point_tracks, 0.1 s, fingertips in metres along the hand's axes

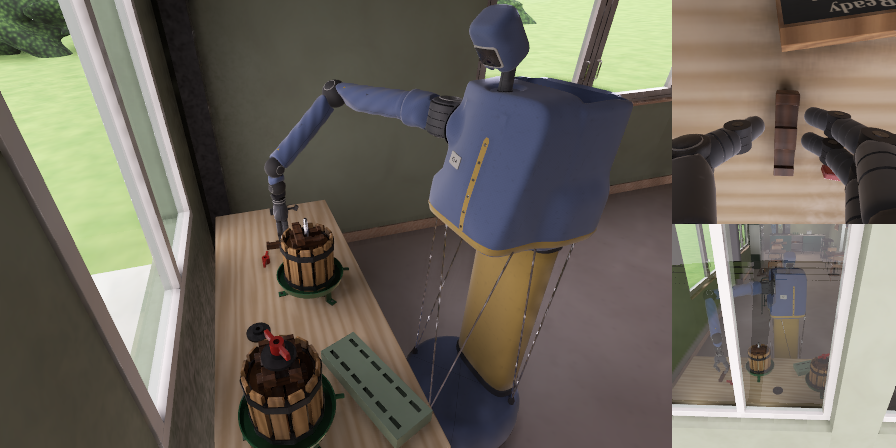R -254 53 1860, 5 84 53, 16 52 -84, 42, tips 0 -33 176, 15 31 178, -15 31 178. Base. Camera 1095, -4 -84 -54
0: (280.1, 212.9, 1.796)
1: (282.8, 230.5, 1.886)
2: (283.4, 237.4, 1.834)
3 thumb: (0.000, -0.033, 0.176)
4 index: (0.015, 0.031, 0.178)
5 middle: (-0.015, 0.031, 0.178)
base: (0.000, 0.000, 0.000)

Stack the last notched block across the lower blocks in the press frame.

0: (280.5, 213.2, 1.796)
1: (283.0, 230.9, 1.886)
2: (283.7, 237.8, 1.834)
4 index: (0.015, 0.032, 0.178)
5 middle: (-0.015, 0.032, 0.178)
